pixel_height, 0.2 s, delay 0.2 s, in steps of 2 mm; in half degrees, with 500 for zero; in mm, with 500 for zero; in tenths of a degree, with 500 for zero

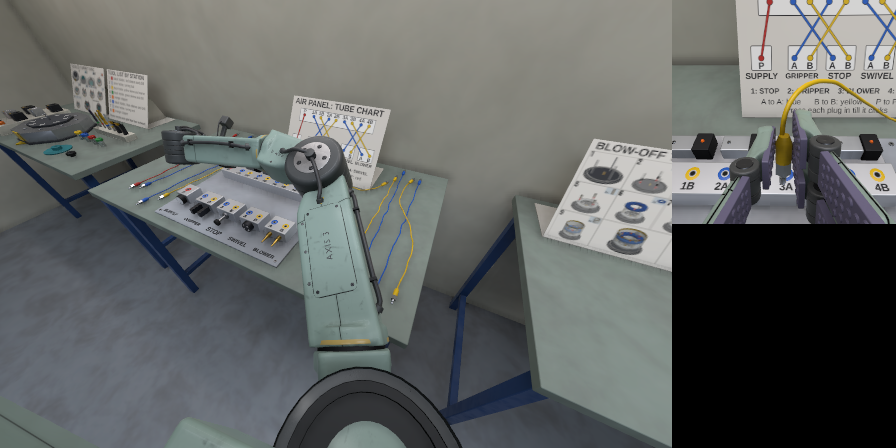R -253 334 684, 39 43 81, 90 1 -44, 12. Base. Camera 1351, 0 69 72, 100 0 0

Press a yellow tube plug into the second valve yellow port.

R260155486530502483488 B500500500
